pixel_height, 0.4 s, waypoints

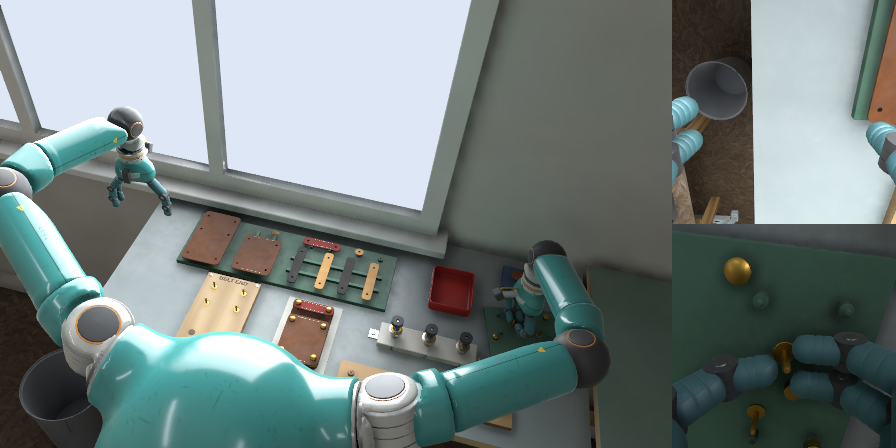R 490 1135 819, 0 100 -1, -11 1 99, 7, tips 0 -12 129, 12 13 131, -12 11 130. L -388 1026 1046, -1 100 0, 97 1 -24, 107, tips 0 63 146, 12 -62 146, -12 -62 146. Base. Camera 1158, 5 71 70, 100 -7 0

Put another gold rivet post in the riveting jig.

R513305097500500500497t500501499i500498499m500500500 L141203132500499499501t500500500i500500500m500500500 B499500500
